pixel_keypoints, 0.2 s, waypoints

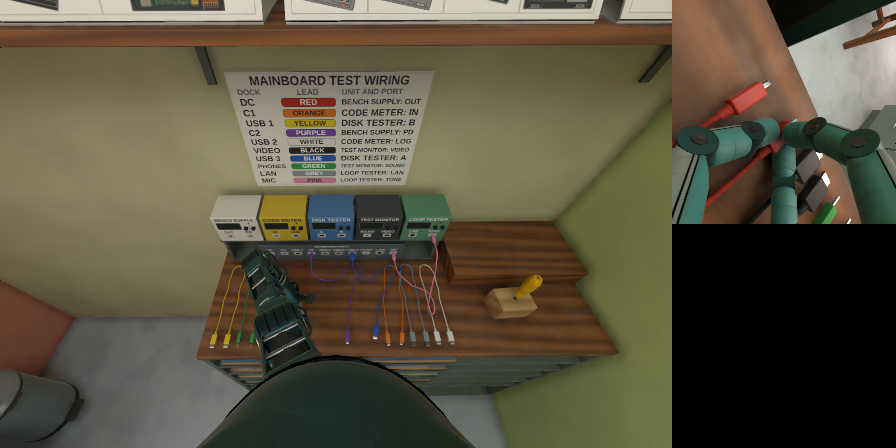R -143 327 789, 7 99 11, -82 12 -56, 7, tips 0 -13 151, 7 4 149, -12 7 152. Base. Head 0 50. Camera 832, 0 -64 -77

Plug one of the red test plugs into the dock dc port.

R445589502447642516442645523t500507497i494497497m512493494 B500500500 E500499
